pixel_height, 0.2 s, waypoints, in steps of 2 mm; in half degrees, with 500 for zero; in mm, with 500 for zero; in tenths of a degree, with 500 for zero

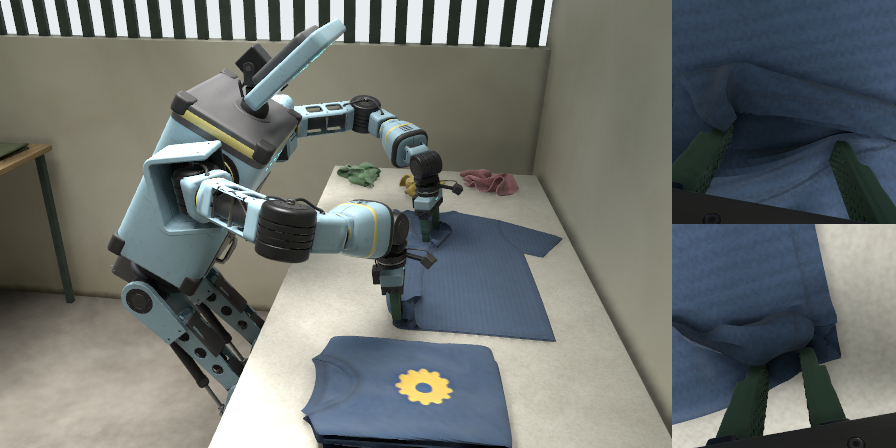R 142 719 1115, 14 99 -2, -14 0 -99, 26. L 284 721 1541, 14 99 0, -47 6 -88, 76. Base. Camera 1540, 0 41 91, 100 0 0

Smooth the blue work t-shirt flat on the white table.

R404310411500500500500 L437232410499500496500 B500500500
